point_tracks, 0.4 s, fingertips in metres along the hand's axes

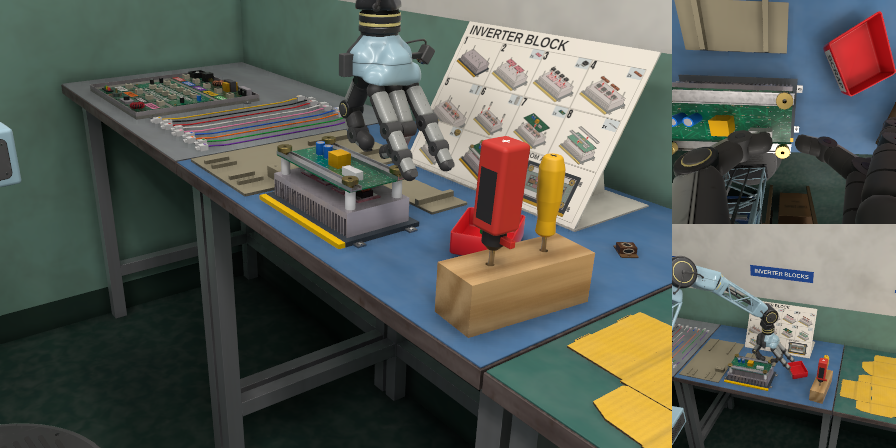R 61 -110 1095, 0 92 39, 54 33 -77, 27, tips 0 -26 158, 30 124 157, 0 24 160, -30 119 162. Base. Camera 457, 0 -92 -40
0: (377.5, 71.1, 1.048)
1: (366.5, 146.6, 1.113)
2: (384.6, 154.5, 1.077)
3 thumb: (0.000, -0.026, 0.158)
4 index: (0.030, 0.124, 0.157)
5 middle: (0.000, 0.024, 0.160)
6 ring: (-0.030, 0.119, 0.162)
base: (0.000, 0.000, 0.000)

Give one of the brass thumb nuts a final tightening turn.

0: (389.3, 69.4, 1.058)
1: (372.0, 146.4, 1.113)
2: (401.6, 149.8, 1.098)
3 thumb: (0.000, -0.027, 0.158)
4 index: (0.030, 0.124, 0.158)
6 ring: (-0.030, 0.123, 0.158)
